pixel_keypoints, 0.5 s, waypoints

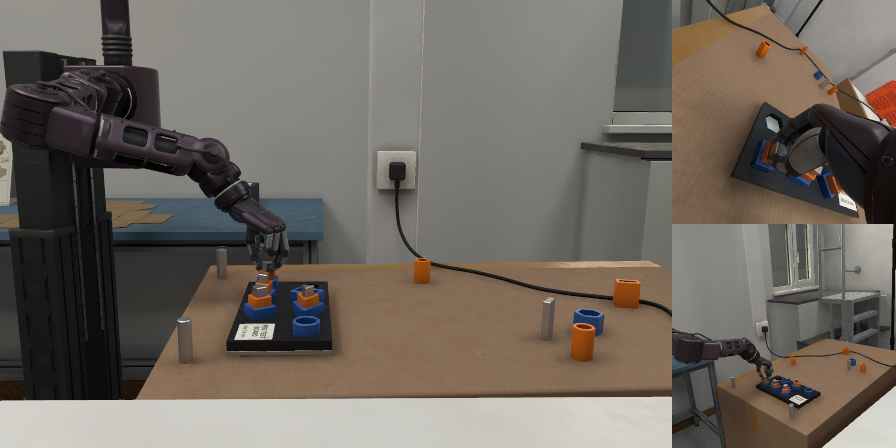R -117 69 1023, 0 98 19, 98 3 -17, 11, tips 12 25 104, 20 49 106, 5 48 105, -8 35 50, -18 34 46. Base. Camera 321, 1 -98 -19

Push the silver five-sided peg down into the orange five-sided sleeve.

R430456500412558503450561497t500481500i499522499m500526500r500499502l501499502 B500500500
